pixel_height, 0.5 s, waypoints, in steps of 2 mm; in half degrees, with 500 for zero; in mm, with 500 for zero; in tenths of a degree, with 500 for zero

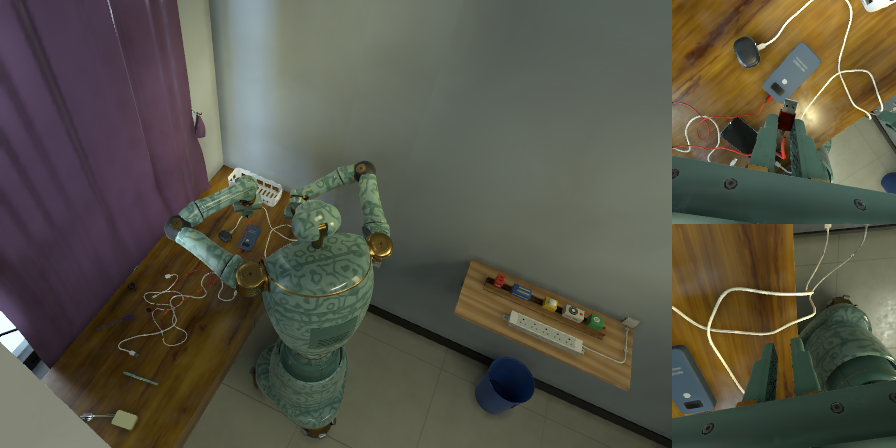R 37 1768 1296, 1 100 1, 96 0 -26, 16. L -172 1625 1236, -4 99 13, 97 0 25, 14. Base. Camera 2120, 10 80 60, 99 -12 0

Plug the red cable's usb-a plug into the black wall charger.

R296226176500500500500 L246214247500500500490 B465510379
